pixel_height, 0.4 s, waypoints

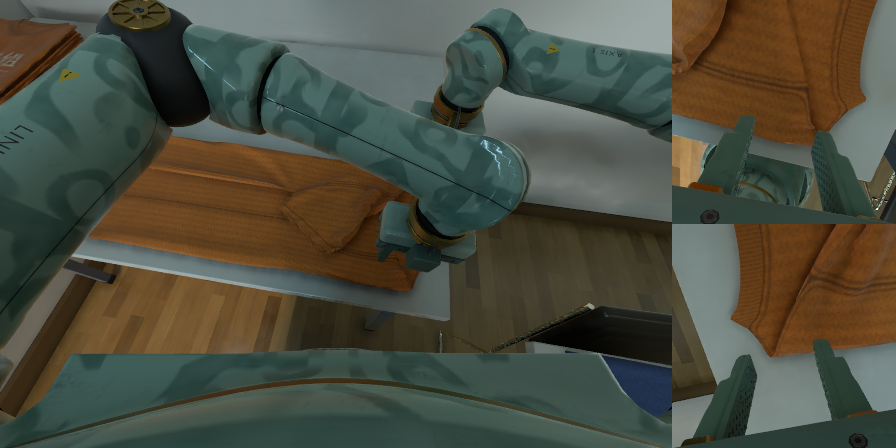R 165 401 334, -9 100 1, -99 -9 12, 44. L 102 398 142, -10 99 1, 98 11 -19, 45. Base. Head 0 63. Camera 472, 0 89 45, 100 0 0

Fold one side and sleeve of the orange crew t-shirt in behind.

R418167064500504501500 L415265064500497500500 B500500500
